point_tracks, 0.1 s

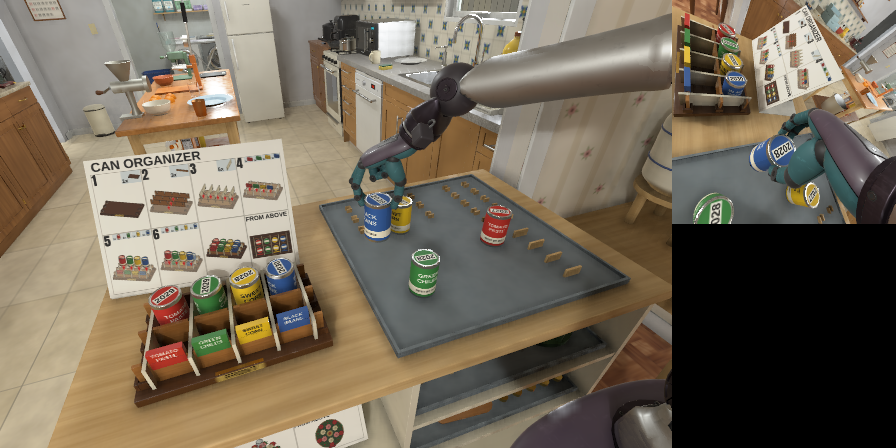R 82 -47 651, 5 82 57, -92 -18 34, 47, tips 15 15 124, 24 77 125, 6 78 125, -10 43 56, -22 42 51. Base. Camera 528, -5 -82 -57
0: (378.6, 140.3, 0.582)
1: (393.8, 201.9, 0.639)
2: (360.7, 196.5, 0.662)
3: (0.015, 0.015, 0.124)
4: (0.024, 0.077, 0.125)
5: (0.006, 0.078, 0.125)
6: (-0.010, 0.043, 0.056)
7: (-0.022, 0.042, 0.051)
base: (0.000, 0.000, 0.000)

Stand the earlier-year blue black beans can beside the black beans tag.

0: (351.7, 157.7, 0.522)
1: (367.5, 222.5, 0.583)
2: (338.7, 219.2, 0.596)
3: (0.016, 0.030, 0.122)
4: (0.023, 0.069, 0.125)
5: (0.006, 0.070, 0.123)
